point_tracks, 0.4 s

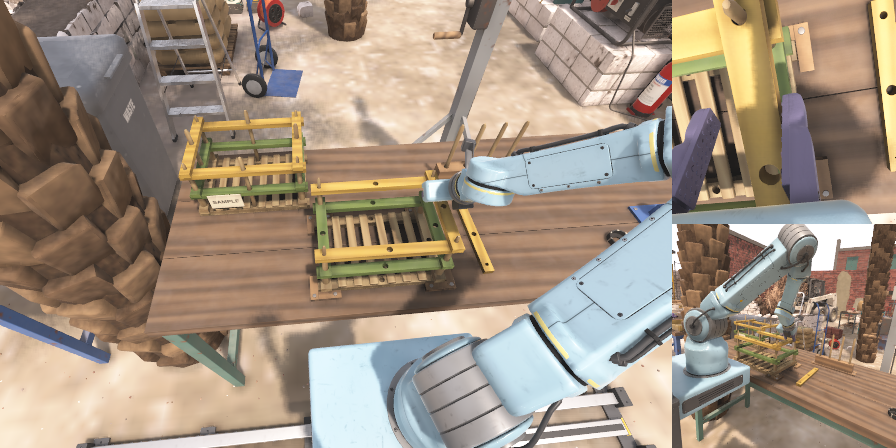R 259 -73 757, -6 1 100, 100 -8 6, 44. Base. Head -6 54. Camera 756, 0 -58 -81
0: (470.0, 185.0, 0.637)
1: (432.2, 192.8, 0.755)
2: (458.8, 190.8, 0.759)
base: (0.000, 0.000, 0.000)
head: (-0.100, 0.950)

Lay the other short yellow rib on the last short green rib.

0: (487.5, 170.6, 0.616)
1: (445.8, 179.7, 0.734)
2: (473.1, 177.8, 0.737)
